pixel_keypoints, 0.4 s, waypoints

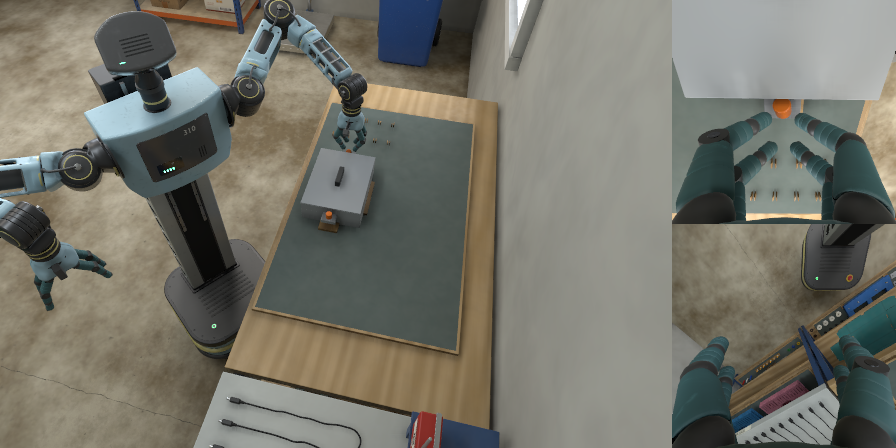R -589 135 1027, -1 60 80, 78 -49 38, 112, tips 19 -66 131, 19 66 131, -19 66 131, -19 -66 131. L 48 -271 1521, -1 61 80, -97 -19 13, 23, tips 18 19 130, 19 -20 130, -19 -15 131, -19 15 131. Base. Camera 1135, 1 -61 -80

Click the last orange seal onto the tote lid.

R215544500 L514340506506380506520384505t501502501i500500500m500495500r500506500 B500500500
